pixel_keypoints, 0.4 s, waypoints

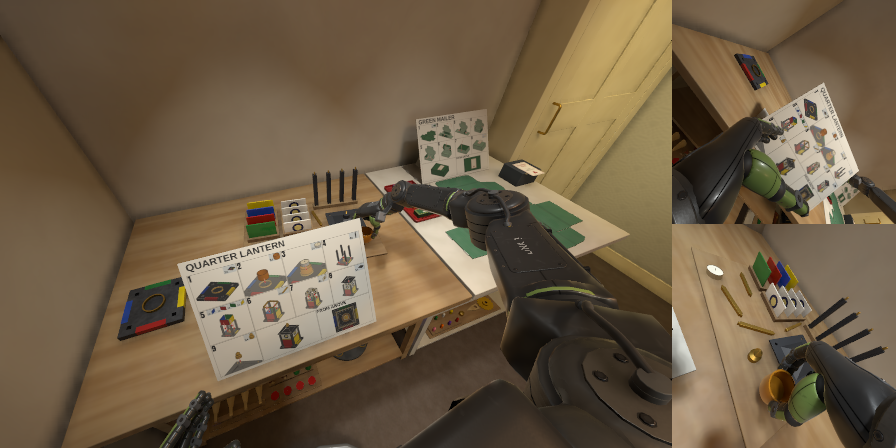R 102 26 876, 0 74 67, -79 -41 45, 42, tips 15 17 124, 24 74 125, 7 74 125, -9 40 61, -21 40 55. L -202 331 423, 62 -58 53, 74 21 -63, 96, tips 15 12 123, 21 -106 124, 4 -106 125, -13 -107 122, -28 -104 102. Base. Camera 680, 0 -75 -67

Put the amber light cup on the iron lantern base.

R533446450536496457524487451t501515497i499492499m500493498r500500497l500501498 L307889499396833500365759499 B500500500
